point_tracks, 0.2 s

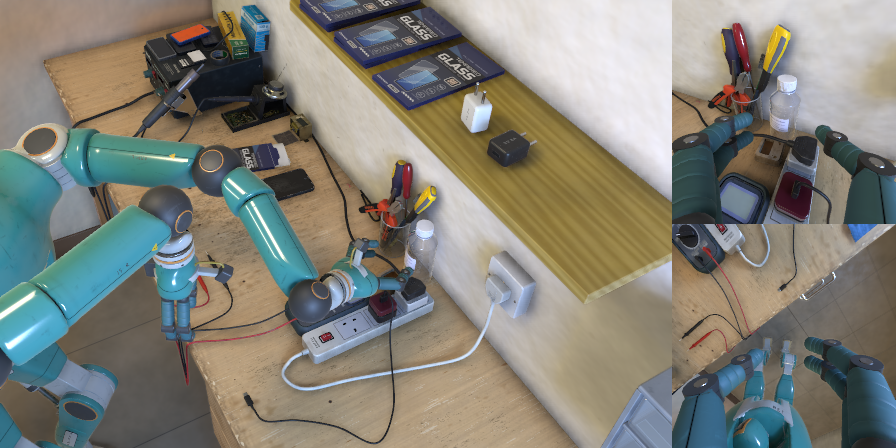R -236 145 1150, -3 69 72, -6 72 -69, 45, tips 0 -32 146, 12 30 147, -12 30 146. L 99 70 1383, 61 -25 76, 76 47 -45, 69, tips 0 44 146, 12 -42 147, -12 -42 147. Camera 1178, 3 -70 -72
0: (175.6, 265.7, 1.064)
1: (189.7, 298.9, 1.172)
2: (181.3, 332.0, 1.128)
3: (0.000, -0.032, 0.146)
4: (0.012, 0.030, 0.147)
5: (-0.012, 0.030, 0.146)
10: (350.0, 279.0, 1.292)
11: (406.1, 271.6, 1.363)
12: (369.2, 248.3, 1.403)
13: (0.000, 0.044, 0.146)
14: (0.012, -0.042, 0.147)
15: (-0.012, -0.042, 0.147)

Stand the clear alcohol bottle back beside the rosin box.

done
